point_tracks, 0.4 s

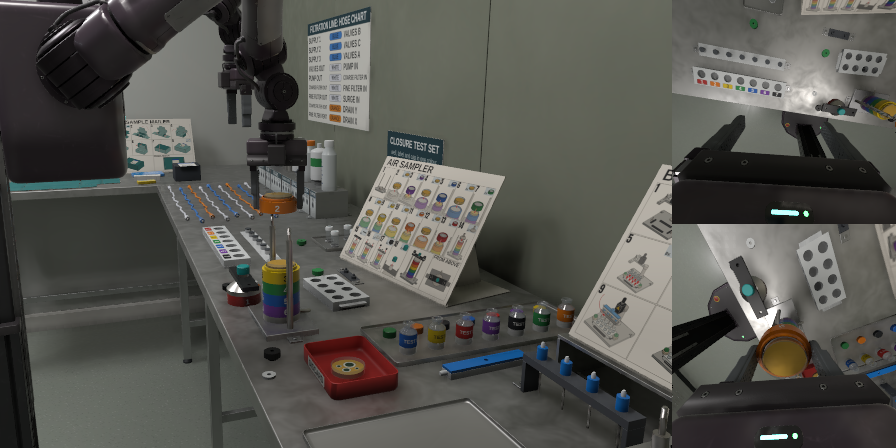R -111 -42 1149, -1 97 23, 100 -1 6, 71. L -233 -249 1443, -1 97 23, 43 21 -88, 110. Base. Camera 454, 1 -97 -23
0: (276.2, 138.3, 1.122)
1: (253.3, 201.4, 1.147)
2: (301.0, 201.2, 1.152)
10: (236.7, 68.1, 1.416)
11: (246.2, 121.1, 1.386)
12: (230.8, 118.1, 1.500)
base: (0.000, 0.000, 0.000)

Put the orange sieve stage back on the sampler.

0: (277.5, 146.5, 1.097)
1: (257.2, 212.0, 1.112)
2: (299.8, 209.3, 1.137)
10: (236.7, 68.0, 1.416)
11: (246.2, 121.1, 1.385)
12: (230.9, 118.1, 1.500)
